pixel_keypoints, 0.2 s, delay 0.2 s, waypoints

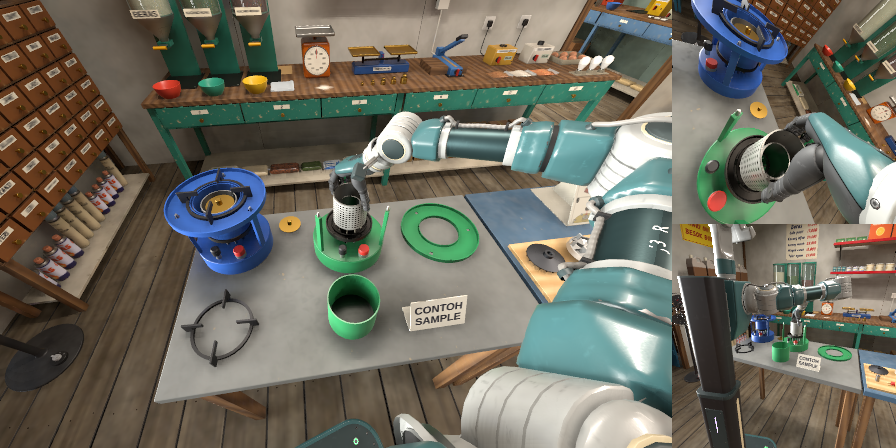R 34 -68 652, 2 67 75, -77 -47 44, 85, tips 15 -7 124, 21 93 125, 4 94 125, -13 89 122, -27 86 110. Base. Head -23 48. Camera 643, 0 -67 -74

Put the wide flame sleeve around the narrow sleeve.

R512409523526477526499455514t499520503i500486500m500490500r500499500l500502499 B500500500
